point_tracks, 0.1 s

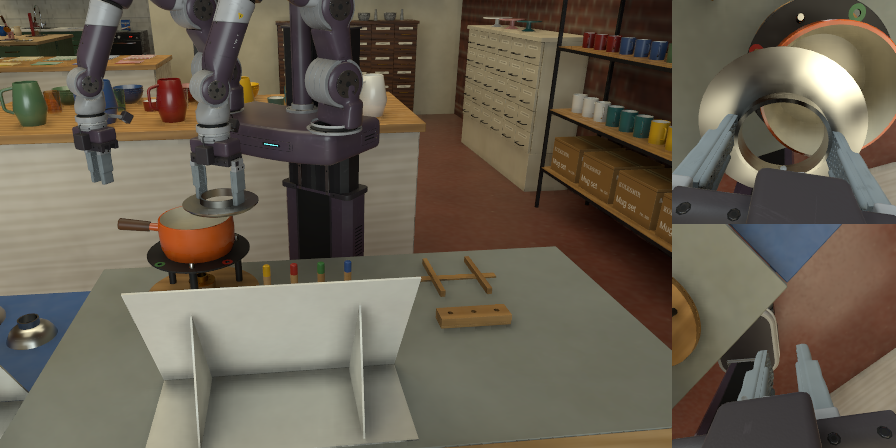R -563 -112 1343, 1 92 39, -87 -18 46, 25. L -246 -61 1182, 1 92 39, -89 -17 42, 86. Base. Camera 645, -1 -92 -38
0: (92.5, 127.1, 1.296)
1: (107.8, 177.7, 1.332)
2: (95.0, 175.0, 1.353)
10: (213.8, 138.8, 1.136)
11: (199.1, 190.7, 1.204)
12: (239.6, 198.0, 1.160)
base: (0.000, 0.000, 0.000)

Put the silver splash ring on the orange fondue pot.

0: (92.4, 127.2, 1.296)
1: (107.7, 177.8, 1.333)
2: (94.9, 175.1, 1.353)
10: (210.4, 138.4, 1.135)
11: (197.7, 190.8, 1.202)
12: (234.3, 197.4, 1.161)
